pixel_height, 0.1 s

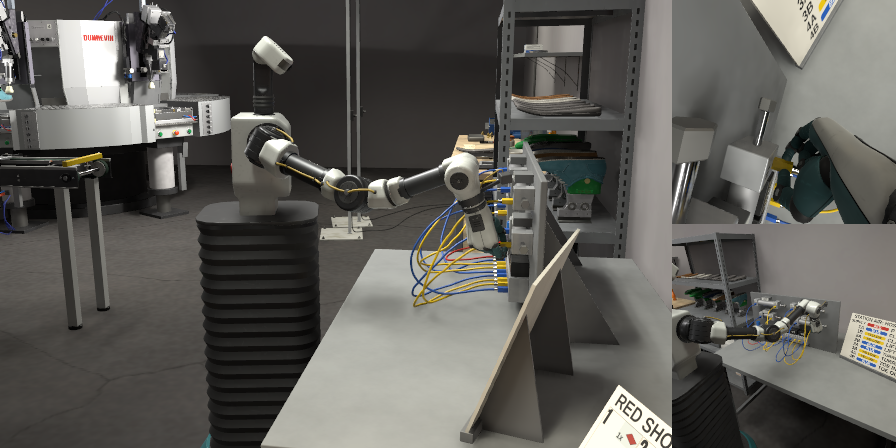R 411 452 1686, 62 56 55, -13 76 -63, 2, tips 15 34 106, 18 58 108, 7 45 63, -10 42 56, -22 42 51. Base. Camera 651, 0 22 97, 100 1 0

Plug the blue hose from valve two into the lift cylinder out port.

R508246200500500500498t504519488i504481486m500499500r500499501l500500501 B500500500
